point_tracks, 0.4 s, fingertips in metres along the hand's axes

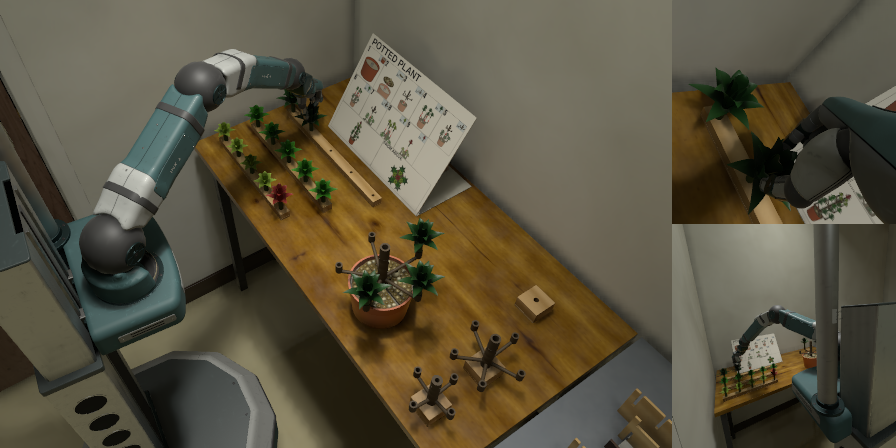R -72 -319 1727, -1 63 78, 50 -67 55, 16, tips 15 24 124, 16 67 125, 7 44 69. Base. Camera 1976, 0 -64 -77
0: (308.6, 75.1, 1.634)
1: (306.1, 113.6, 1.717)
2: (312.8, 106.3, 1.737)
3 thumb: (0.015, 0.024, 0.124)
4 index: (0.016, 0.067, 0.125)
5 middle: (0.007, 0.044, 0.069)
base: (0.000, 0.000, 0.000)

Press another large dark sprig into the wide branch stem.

0: (308.5, 74.7, 1.632)
1: (307.5, 111.8, 1.720)
2: (311.4, 107.5, 1.731)
3 thumb: (0.020, 0.062, 0.109)
4 index: (0.023, 0.030, 0.107)
5 middle: (0.007, 0.044, 0.065)
